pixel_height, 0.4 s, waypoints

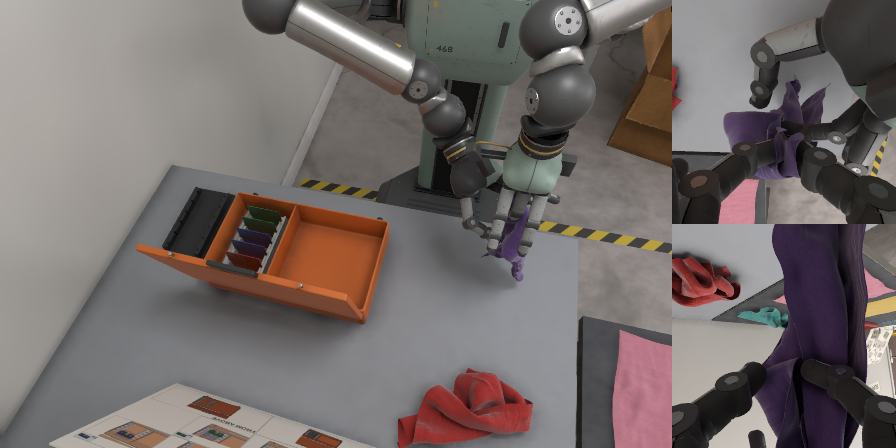R 236 705 439, 41 49 -77, 89 -1 46, 23, tips 0 -21 145, 23 103 129, 0 20 147, -23 103 129. L 240 635 443, 0 100 0, 32 0 95, 0, tips 0 10 143, 23 -87 141, 0 -6 144, -23 -77 145. Base. Camera 896, -7 83 55, 100 9 0

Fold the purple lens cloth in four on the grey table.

R503230191500500500501t500500500i500500500m500500500r500499501 L514205261t500483491i500498499m500524486r500500500 B500500500
